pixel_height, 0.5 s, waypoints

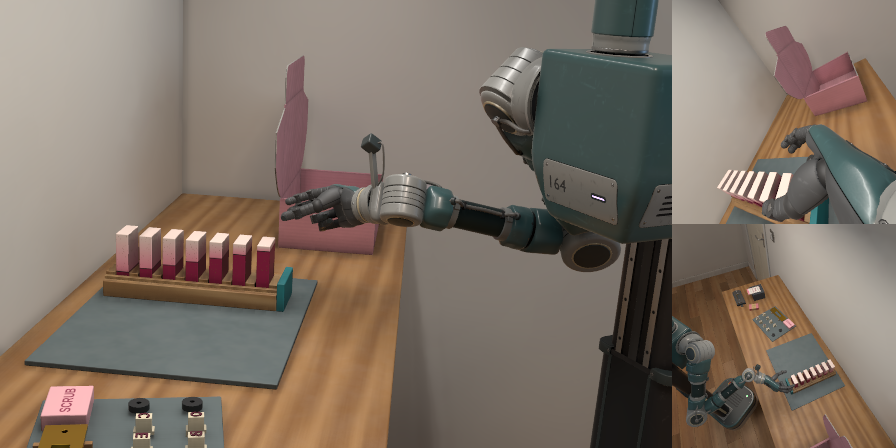R -56 412 1514, -95 32 3, 5 6 100, 77, tips 15 1 124, 23 92 125, 6 93 125, -10 39 64, -21 39 58. Base. Camera 592, 1 28 96, 100 -5 0

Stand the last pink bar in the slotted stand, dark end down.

R301190215500500500499t500501500i500499500m500500500r500501502l500500501 B500500500
